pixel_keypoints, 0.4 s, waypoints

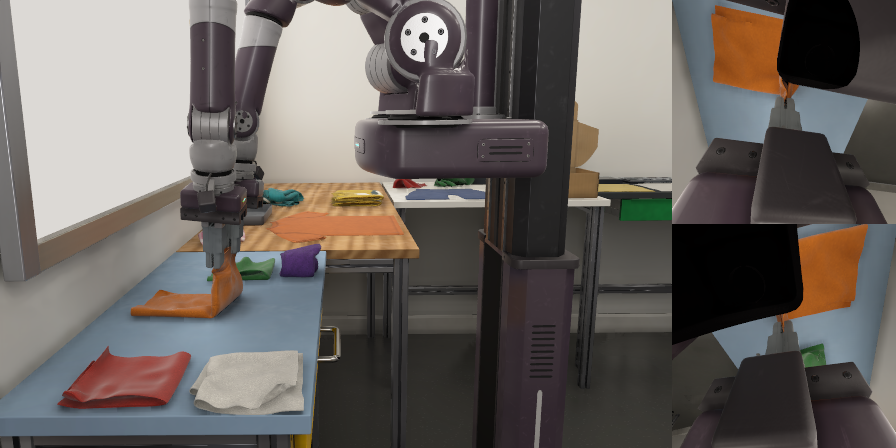R -189 40 1029, -7 99 11, -99 -8 8, 3. L -200 57 936, -6 93 37, 99 9 -7, 2. Base. Camera 1136, -1 -98 -19

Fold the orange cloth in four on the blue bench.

R372445512375544507360541507 L346462508355563508340560508 B500500500
